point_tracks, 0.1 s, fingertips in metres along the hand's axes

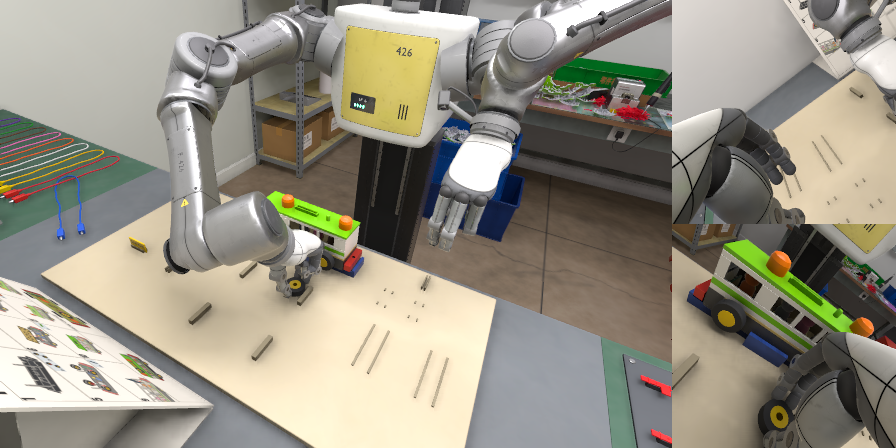R -75 106 645, -4 79 61, 54 -50 68, 29, tips 15 27 134, 26 72 135, 7 73 135, -11 45 62. L 168 11 544, -7 80 60, 47 -50 73, 33, tips 14 -26 134, 26 -75 135, 7 -75 135, -11 -44 71. Base. Camera 505, 6 -80 -59
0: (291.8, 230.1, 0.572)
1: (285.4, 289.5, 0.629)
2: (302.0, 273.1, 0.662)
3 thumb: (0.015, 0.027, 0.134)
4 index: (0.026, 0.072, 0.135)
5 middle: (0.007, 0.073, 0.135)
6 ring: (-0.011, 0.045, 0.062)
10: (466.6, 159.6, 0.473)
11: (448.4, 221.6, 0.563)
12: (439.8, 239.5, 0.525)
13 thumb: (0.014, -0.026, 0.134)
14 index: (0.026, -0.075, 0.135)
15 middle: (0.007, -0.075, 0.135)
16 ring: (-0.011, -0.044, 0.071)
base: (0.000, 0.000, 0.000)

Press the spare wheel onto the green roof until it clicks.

0: (292.0, 215.1, 0.555)
1: (288.1, 275.0, 0.617)
2: (300.0, 263.6, 0.640)
3 thumb: (0.016, 0.045, 0.130)
4 index: (0.025, 0.064, 0.133)
5 middle: (0.007, 0.063, 0.132)
6 ring: (-0.011, 0.045, 0.061)
10: (466.5, 159.4, 0.473)
11: (448.3, 221.6, 0.563)
12: (439.8, 239.3, 0.525)
13 thumb: (0.015, -0.025, 0.134)
15 middle: (0.007, -0.076, 0.135)
16 ring: (-0.011, -0.043, 0.071)
